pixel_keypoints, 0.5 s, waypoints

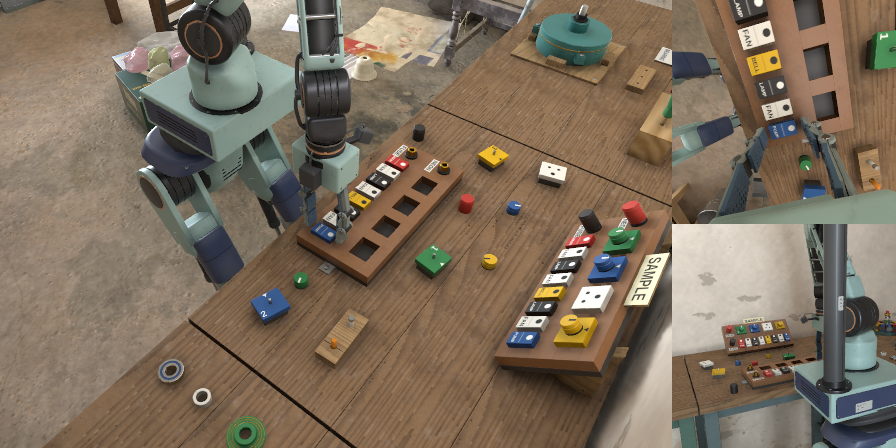R -19 -1 972, -1 68 74, 80 45 -40, 60. Base. Camera 777, 2 -68 -74

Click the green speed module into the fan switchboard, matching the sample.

R603451456575507463608541458 B500500500
